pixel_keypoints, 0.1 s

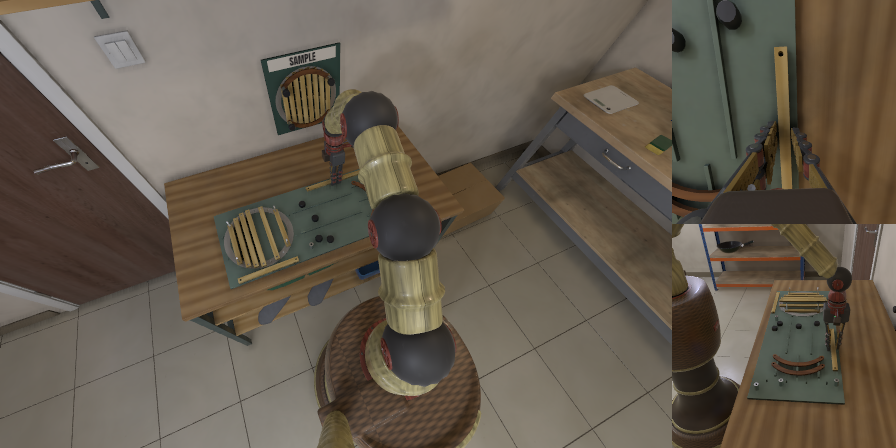R -7 -196 1165, -1 50 86, -39 -80 46, 23. Camera 938, 0 -51 -86

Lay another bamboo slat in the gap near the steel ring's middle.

R498400500498433502497426497
